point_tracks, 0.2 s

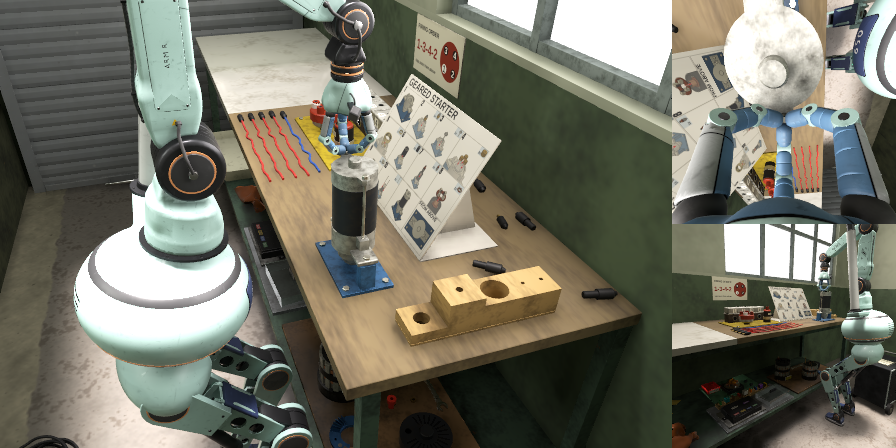R 20 -143 1104, 0 84 55, -93 -21 31, 5, tips 0 -10 133, 9 6 133, -9 5 133. Base. Camera 1509, 0 -84 -55
0: (345.7, 91.8, 1.038)
1: (350.8, 151.6, 1.101)
2: (339.1, 149.5, 1.108)
3: (0.000, -0.010, 0.133)
4: (0.009, 0.006, 0.133)
5: (-0.009, 0.005, 0.133)
base: (0.000, 0.000, 0.000)

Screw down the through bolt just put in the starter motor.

0: (345.6, 92.6, 1.039)
1: (349.6, 152.1, 1.102)
2: (340.1, 150.4, 1.108)
3: (0.000, -0.007, 0.131)
4: (0.004, 0.003, 0.129)
5: (-0.004, 0.002, 0.129)
